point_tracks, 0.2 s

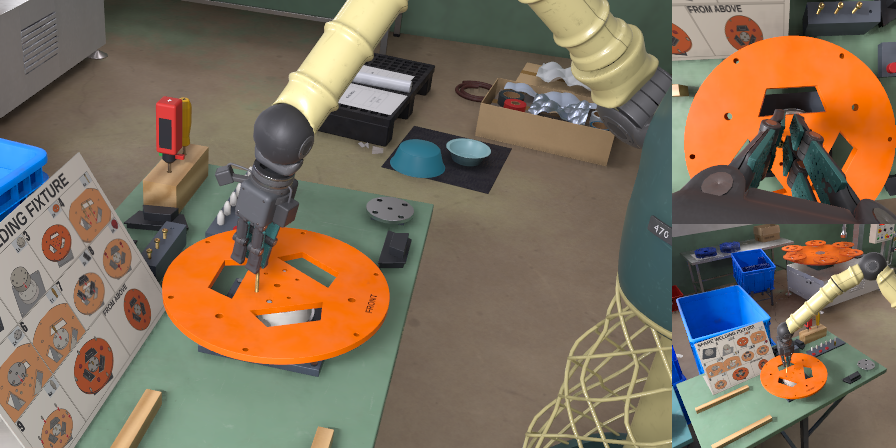R -135 48 1383, -26 77 59, 53 -39 75, 10. Base. Camera 911, 9 -86 -51
0: (266.3, 194.0, 1.312)
1: (244.3, 257.5, 1.372)
2: (255.6, 249.7, 1.394)
base: (0.000, 0.000, 0.000)

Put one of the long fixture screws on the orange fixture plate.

0: (266.0, 197.0, 1.315)
1: (245.8, 259.0, 1.378)
2: (253.5, 253.7, 1.393)
